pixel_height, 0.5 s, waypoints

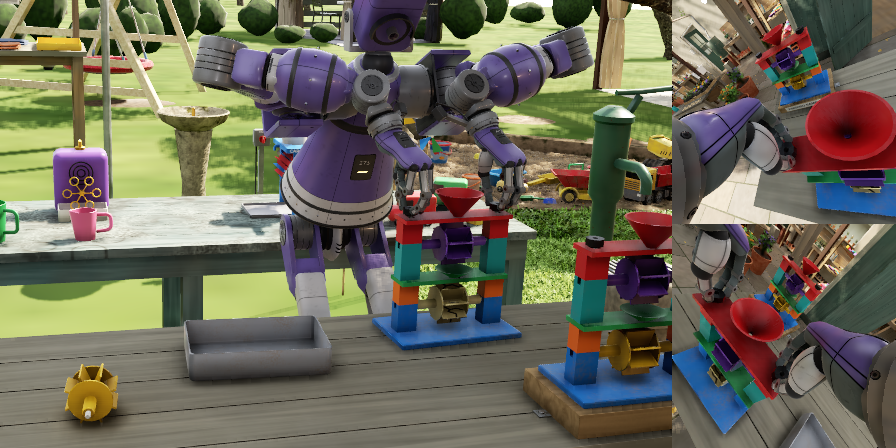R 153 411 1718, 0 100 0, 67 0 -74, 19, tips 15 28 124, 24 62 126, 5 63 125, -10 41 57. L 321 412 1779, 0 100 -1, -68 1 73, 19, tips 14 -28 124, 24 -63 126, 6 -63 125, -10 -41 57. Base. Camera 665, 1 25 97, 100 -4 0

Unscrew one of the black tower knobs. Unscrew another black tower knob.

R410204254500450499504t500498500i500502500m500503500r500499500 L496201252500447500504t500503500i500498500m500497500r500499500 B500500500
